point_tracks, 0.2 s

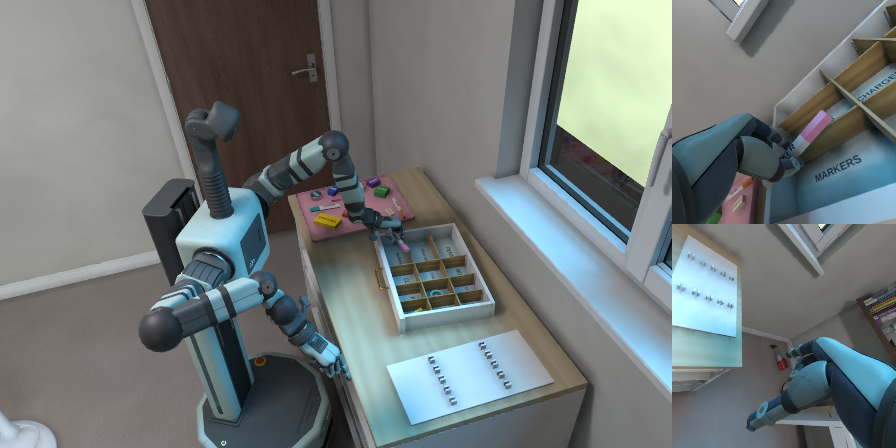R -15 345 1259, 10 79 60, 87 23 -44, 61, tips 13 -11 103, 12 90 104, 5 37 62, -8 34 55. L 218 54 1879, 32 73 61, -87 47 -10, 6, tips 14 -26 105, 13 -53 106, 6 -38 54, -8 -36 48. Base. Camera 2025, -9 -79 -60
0: (323.3, 335.2, 1.187)
1: (314.2, 363.0, 1.277)
2: (343.9, 374.9, 1.242)
3: (0.013, -0.011, 0.103)
4: (0.012, 0.090, 0.104)
5: (0.005, 0.037, 0.062)
6: (-0.008, 0.034, 0.055)
10: (387.9, 213.3, 1.806)
11: (393.6, 240.2, 1.877)
12: (400.1, 236.6, 1.880)
13: (0.014, -0.026, 0.105)
14: (0.013, -0.053, 0.106)
15: (0.006, -0.038, 0.054)
16: (-0.008, -0.036, 0.048)
base: (0.000, 0.000, 0.000)

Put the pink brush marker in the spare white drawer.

0: (323.5, 335.4, 1.187)
1: (314.4, 363.2, 1.277)
2: (344.0, 375.1, 1.241)
3: (0.013, -0.010, 0.103)
4: (0.013, 0.089, 0.104)
10: (388.1, 218.4, 1.817)
11: (394.5, 244.5, 1.889)
12: (399.4, 241.8, 1.891)
13: (0.015, -0.034, 0.103)
14: (0.014, -0.046, 0.103)
15: (0.006, -0.037, 0.054)
